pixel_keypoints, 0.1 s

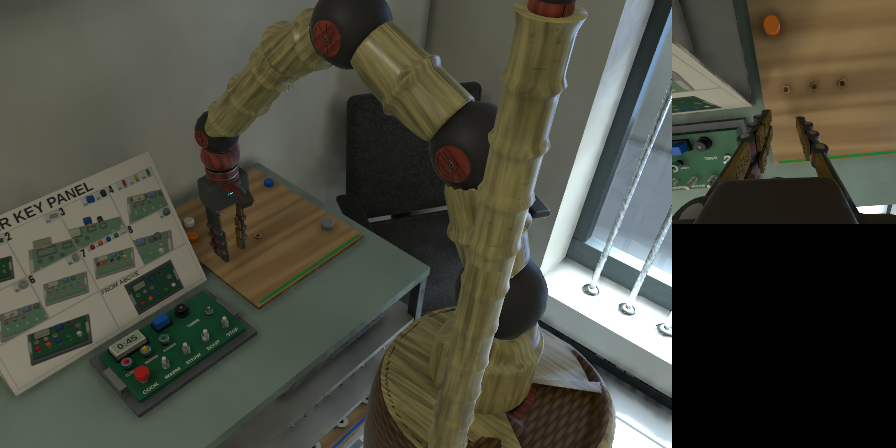R -225 44 1309, -2 78 62, 74 -41 54, 37. Base. Camera 946, 2 -78 -63

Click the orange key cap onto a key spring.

R375447524371521523392505522 B500500500
